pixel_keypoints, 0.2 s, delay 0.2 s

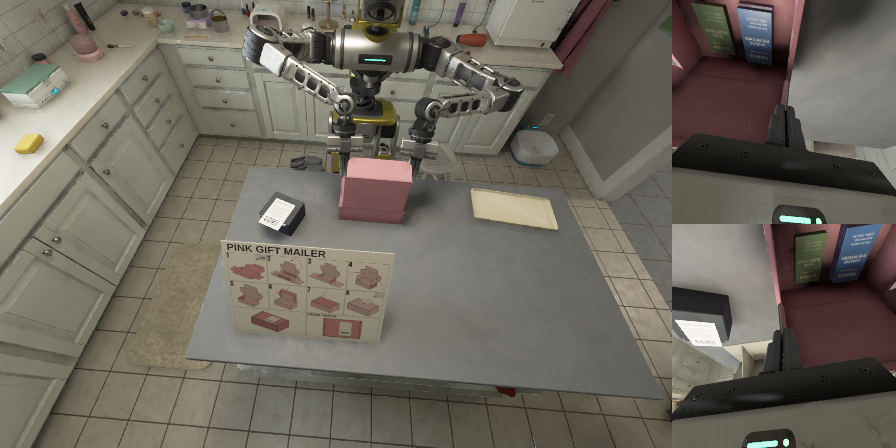R 25 -168 918, -1 88 48, 100 -1 5, 2. L 246 -151 914, -10 87 49, 98 17 -9, 2. Base. Camera 1715, 3 -56 -83

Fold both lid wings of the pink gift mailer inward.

R514368600507421551511421549 L571374601570429552566428549 B500500500
